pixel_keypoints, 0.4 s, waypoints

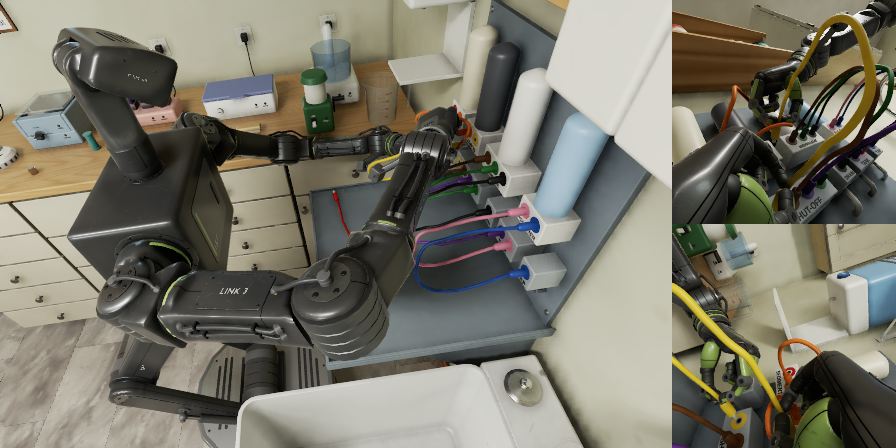R 230 -165 761, 61 19 77, -15 -93 34, 0, tips 18 35 107, 19 51 108, 7 45 63, -10 43 55, -22 42 51. L 242 -136 852, 69 64 -33, 6 41 91, 0, tips 18 -35 107, 19 -51 109, 7 -45 63, -10 -43 55, -22 -42 51. Base. Camera 676, -9 -69 -72

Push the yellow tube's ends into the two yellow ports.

R582347501609388500607375500t501512494i502490493m500500500r500499500l500500500 L564369499601416503603407496t501490495i502510493m500500500r500501501l500500500 B500500500
